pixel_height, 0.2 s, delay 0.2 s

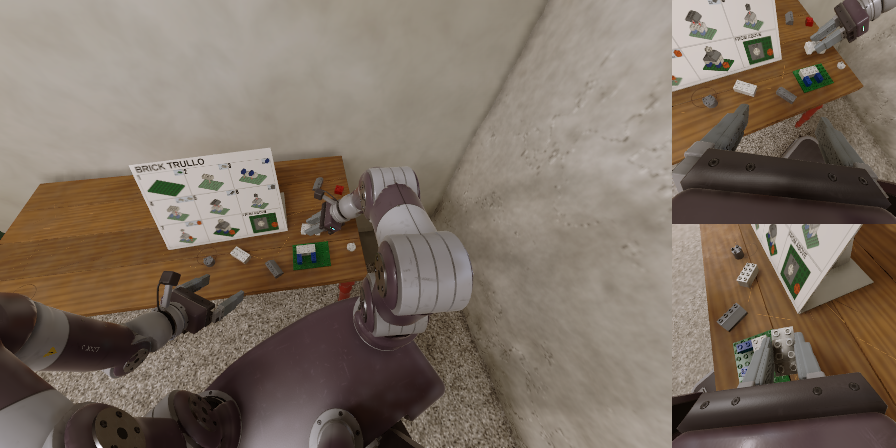R -84 695 452, -72 69 5, 6 -1 100, 30. L -283 600 207, 30 67 68, 91 0 -41, 94. Base. Camera 787, 0 83 55, 100 0 0

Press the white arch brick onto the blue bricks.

R306248075500479500490 L220288187 B500500500
